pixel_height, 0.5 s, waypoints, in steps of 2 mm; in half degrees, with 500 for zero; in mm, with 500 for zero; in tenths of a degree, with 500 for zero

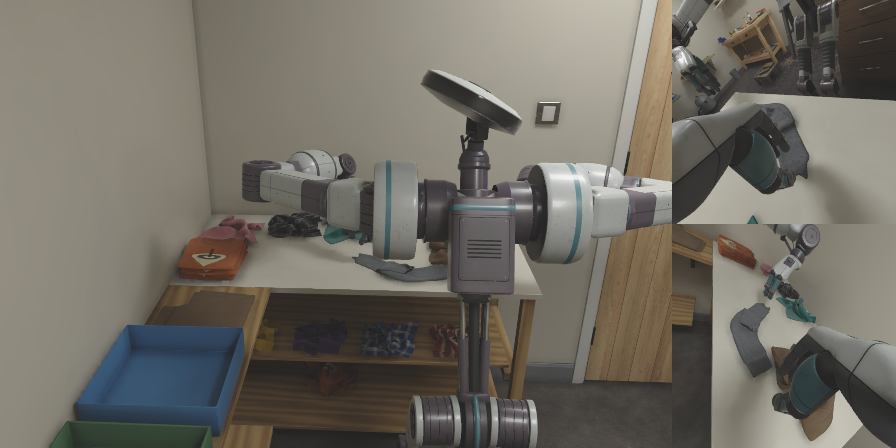R 486 871 1838, 0 100 1, -73 0 68, 32, tips 21 32 153, 30 84 154, 6 84 154. L 74 930 1986, -5 100 4, -73 -6 68, 31, tips 21 -32 154, 30 -83 154, 5 -83 155. Base. Camera 1815, 0 41 91, 100 0 0

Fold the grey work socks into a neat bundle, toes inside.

R485239472500500500501t500499500i500501500m500501500 L355237441500500500501t501501499i500500500m500500500 B500500500
